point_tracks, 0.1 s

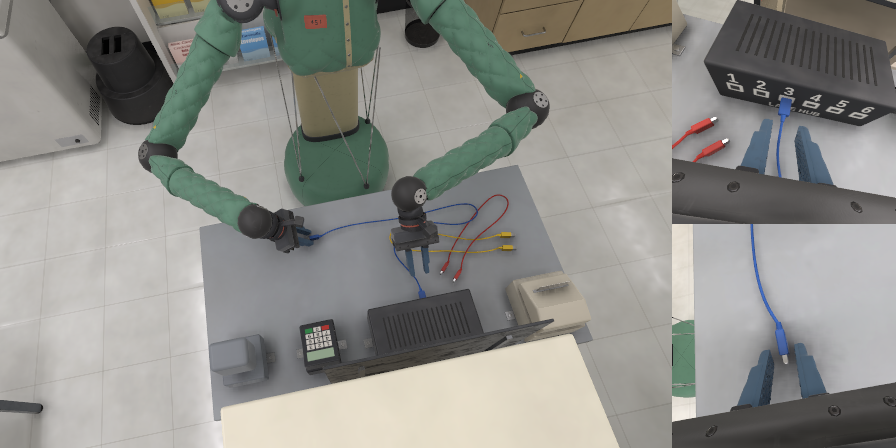R -83 40 1330, 60 22 77, 21 88 -42, 25. L 217 119 1193, 18 93 33, -98 20 -4, 27. Base. Camera 2096, -5 -42 -91
0: (277.9, 227.9, 1.237)
1: (305.1, 229.8, 1.339)
2: (307.9, 243.7, 1.320)
10: (412.5, 226.0, 1.153)
11: (409.3, 270.3, 1.192)
12: (426.7, 266.6, 1.194)
base: (0.000, 0.000, 0.000)

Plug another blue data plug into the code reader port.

0: (277.7, 228.0, 1.237)
1: (305.8, 233.7, 1.333)
2: (307.0, 239.9, 1.325)
10: (412.5, 226.0, 1.152)
11: (409.3, 270.2, 1.192)
12: (426.7, 266.5, 1.194)
